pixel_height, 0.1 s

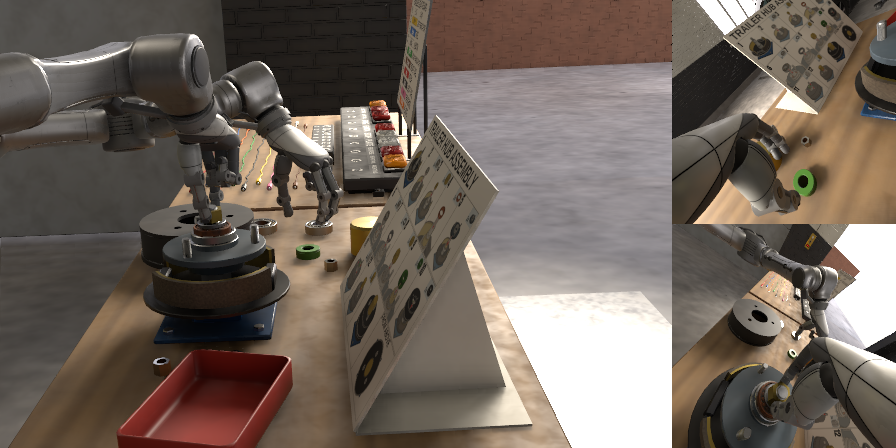R -188 319 1109, 1 100 -1, 23 1 97, 13, tips 15 31 134, 17 72 135, 7 48 70, -11 44 62. L -70 406 1361, 0 100 0, -87 0 50, 54, tips 13 -15 134, 26 -86 136, 7 -86 135, -11 -43 71. Base. Camera 487, -1 30 95, 100 4 0

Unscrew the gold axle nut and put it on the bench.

R209207168501474501487t500502500i500499500m500500501r500500501 L304212079500500500499t500500500i500501500m500500500r500500500 B500500500
